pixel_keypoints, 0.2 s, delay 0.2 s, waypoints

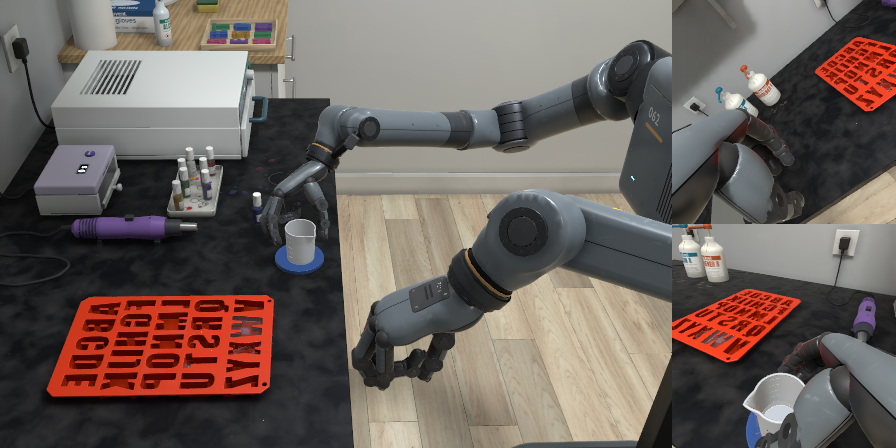R -67 19 1299, 11 99 2, -98 11 -18, 68, tips 17 4 123, 27 89 124, 6 89 124, -13 40 66. L 72 156 769, -2 82 57, 100 0 4, 29, tips 17 -24 123, 26 -70 124, 6 -70 124, -13 -40 67. Camera 808, 2 -82 -57

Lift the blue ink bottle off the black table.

R454404500486498500436506499t500500500i500500500m500500500r500500500 L574585500587715500545716500t500500500i500501501m500500500r500500500
